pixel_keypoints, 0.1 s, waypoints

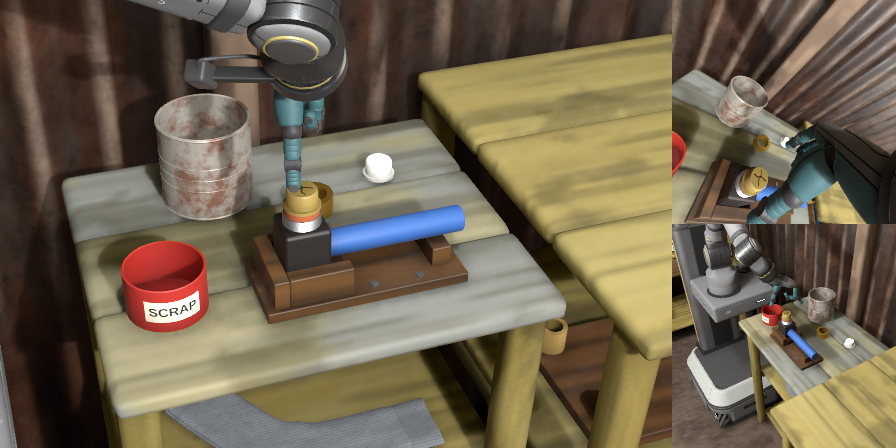R -31 -67 953, -1 80 59, 12 -59 80, 60, tips 12 -11 103, 13 88 104, 5 36 63. Base. Camera 666, 1 -81 -59

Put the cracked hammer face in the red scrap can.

R465242515460446520470391505t500515501i500490501m500500500 B500500500
